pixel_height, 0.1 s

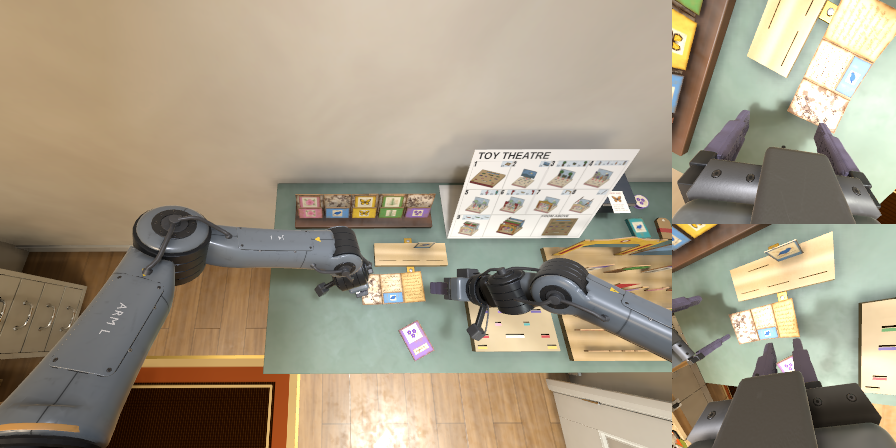R 266 753 117, -31 94 17, 95 31 1, 26. L 60 822 171, 14 97 19, 30 14 -94, 94. Base. Head 0 69. Camera 889, 0 93 36, 100 0 0

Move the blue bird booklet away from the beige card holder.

R440287137 L363280062488516511500 B500500500
